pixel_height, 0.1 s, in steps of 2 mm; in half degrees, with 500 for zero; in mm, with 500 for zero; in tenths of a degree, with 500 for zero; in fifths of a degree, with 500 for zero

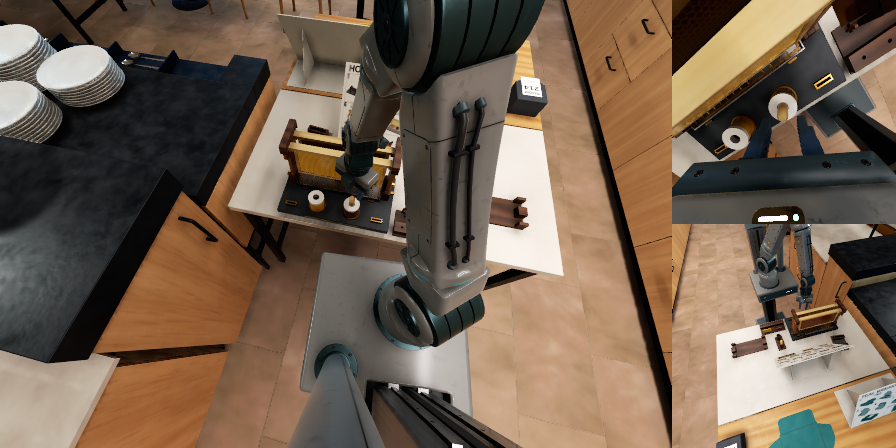R 54 641 392, 0 100 0, 74 0 -68, 34. Base. Head 8 66. Camera 1599, 0 91 41, 100 0 0

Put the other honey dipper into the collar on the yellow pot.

R361180505500500500506 E499499
